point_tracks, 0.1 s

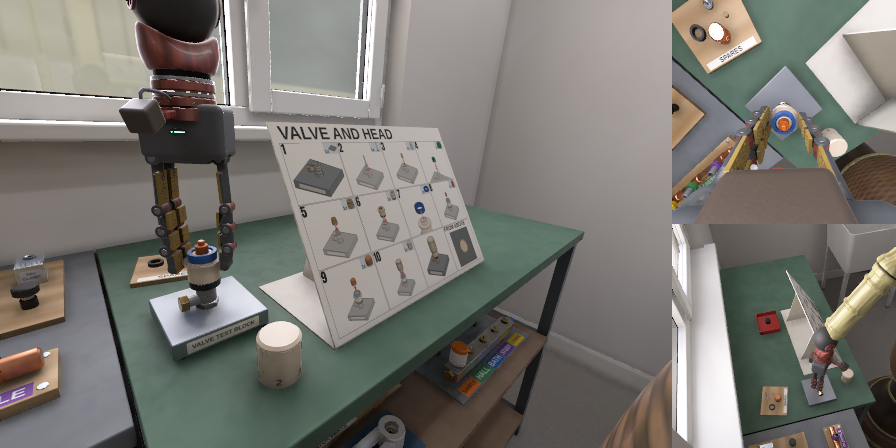R -173 37 395, -4 95 31, 100 3 2, 45. Base. Camera 1046, 4 -95 -31
0: (191.0, 157.2, 0.358)
1: (175.9, 251.0, 0.395)
2: (226.7, 252.4, 0.396)
base: (0.000, 0.000, 0.000)

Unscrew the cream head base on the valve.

0: (191.3, 158.2, 0.358)
1: (177.7, 255.9, 0.383)
2: (223.9, 249.3, 0.408)
